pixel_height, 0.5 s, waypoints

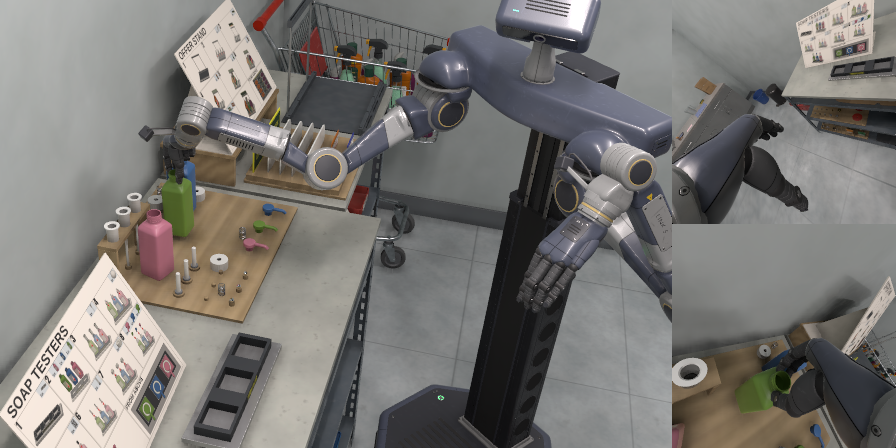R -307 1104 1756, 0 100 0, -43 0 90, 25, tips 15 26 124, 24 66 126, 6 65 125, -9 40 59, -21 40 53. L 417 905 1150, 0 100 0, 80 0 61, 96, tips 15 12 123, 21 -106 124, 4 -106 125, -13 -107 122, -28 -104 102. Base. Camera 1286, 4 57 82, 100 -6 0

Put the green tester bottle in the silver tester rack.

R186166252500444500485t502520495i498489497m500492497r499501498l500502498 L548285381500500500500 B500500500
